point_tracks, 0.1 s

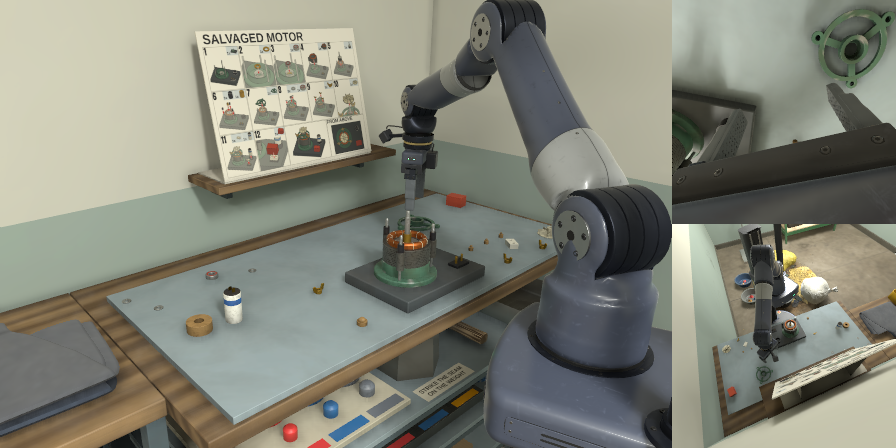R 183 -59 1291, 0 94 35, 34 -32 88, 93. Base. Camera 514, 0 -94 -35
0: (416.5, 146.6, 1.249)
1: (408.3, 204.7, 1.241)
2: (418.7, 190.9, 1.341)
base: (0.000, 0.000, 0.000)

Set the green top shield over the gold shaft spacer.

0: (417.1, 152.8, 1.299)
1: (408.0, 209.5, 1.287)
2: (420.2, 194.3, 1.396)
